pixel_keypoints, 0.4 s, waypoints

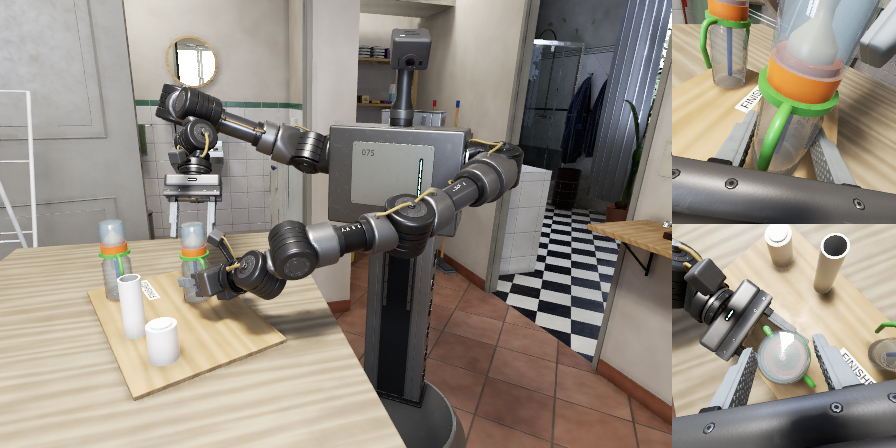R -295 17 841, 5 97 -25, -99 1 -16, 59. L -296 112 870, -77 10 63, 60 -23 77, 53. Base. Camera 428, 2 -96 -29

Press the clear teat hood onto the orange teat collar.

R350436471376519525337526490 L395576500373570496348585504 B500500500
